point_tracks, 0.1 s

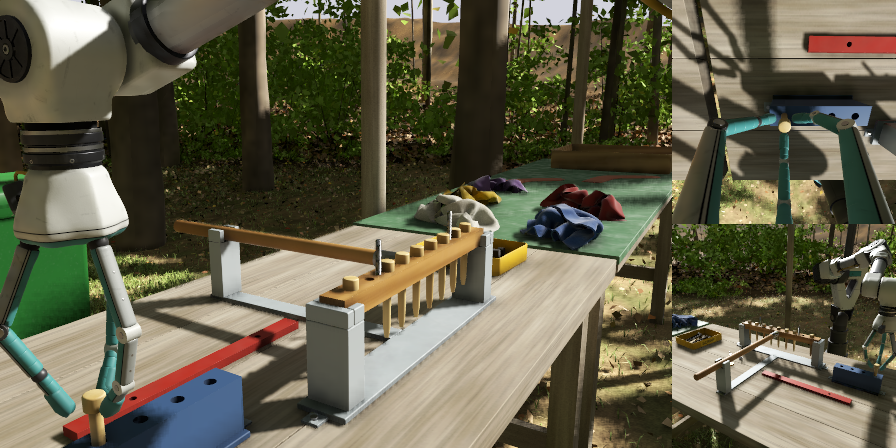R -212 151 518, 2 98 21, 90 -11 42, 28, tips 0 -20 199, 18 10 199, -17 10 199. Base. Camera 369, -1 -98 -21
0: (76.6, 263.8, 0.492)
1: (61.7, 402.4, 0.508)
2: (120.6, 389.7, 0.528)
3: (0.000, -0.020, 0.199)
4: (0.018, 0.010, 0.199)
5: (-0.017, 0.010, 0.199)
base: (0.000, 0.000, 0.000)

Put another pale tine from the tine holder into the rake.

0: (78.6, 261.9, 0.492)
1: (68.7, 399.5, 0.510)
2: (117.6, 389.0, 0.527)
3: (0.000, -0.015, 0.199)
4: (0.015, 0.009, 0.199)
5: (-0.014, 0.008, 0.199)
